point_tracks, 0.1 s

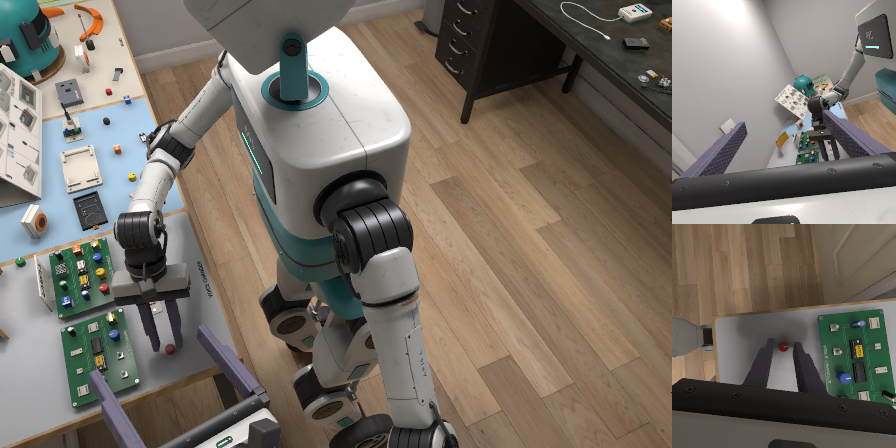R -328 229 1088, 4 85 53, -99 12 -12, 32. L -221 165 685, -65 -56 52, 73 -26 63, 128. Base. Camera 1814, 2 -62 -78
0: (153.6, 292.5, 1.025)
1: (179.9, 338.9, 1.091)
2: (152.8, 342.6, 1.085)
10: (205.9, 431.9, 0.622)
11: (207.1, 334.7, 0.731)
12: (93.6, 384.9, 0.638)
base: (0.000, 0.000, 0.000)

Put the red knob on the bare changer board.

0: (155.0, 296.2, 1.035)
1: (181.1, 341.9, 1.102)
2: (154.2, 345.9, 1.095)
10: (206.1, 431.6, 0.623)
11: (207.0, 334.5, 0.731)
12: (93.6, 384.9, 0.638)
